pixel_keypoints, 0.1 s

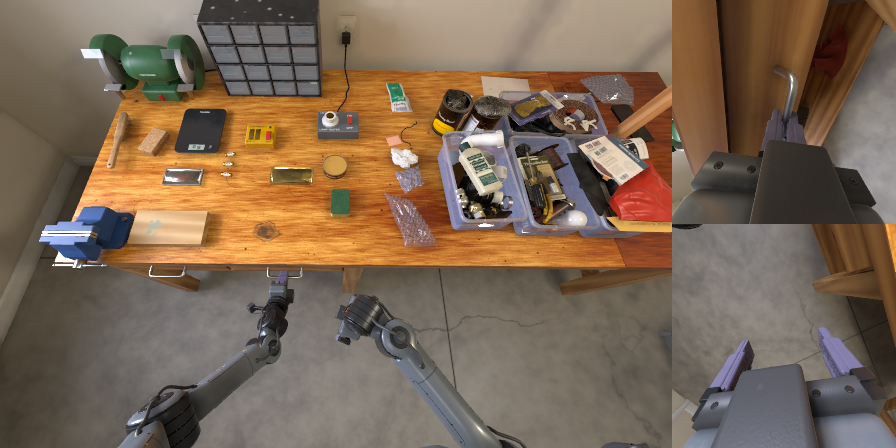R 33 273 789, -13 37 92, 37 -84 39, 94. L -184 187 991, 1 -53 85, 0 85 53, 10. Base. Head -8 67. Camera 1019, 0 -39 -92

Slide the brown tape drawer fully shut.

R519638500 L442615500448585508447567492 E501500
